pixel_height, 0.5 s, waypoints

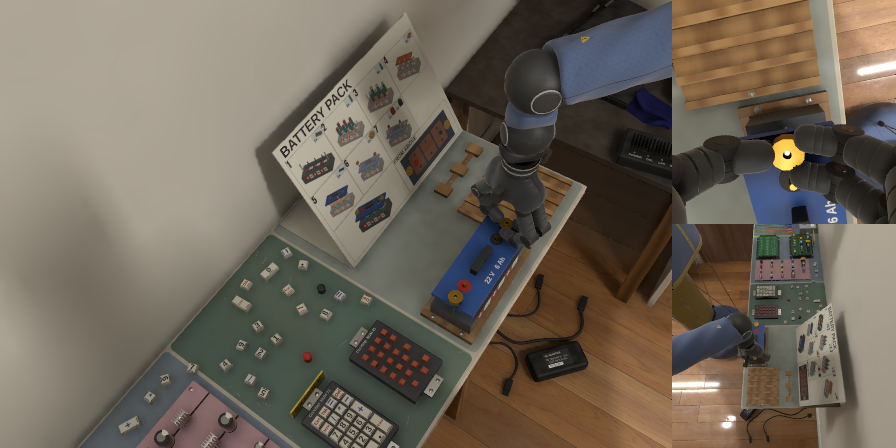R 220 1004 635, 0 100 0, 63 0 -78, 12, tips 0 -18 158, 15 16 159, -15 15 159. Base. Camera 1092, -8 83 55, 100 9 0

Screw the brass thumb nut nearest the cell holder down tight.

R503225089500500500511t500494499i500506499m500504500 B500500500
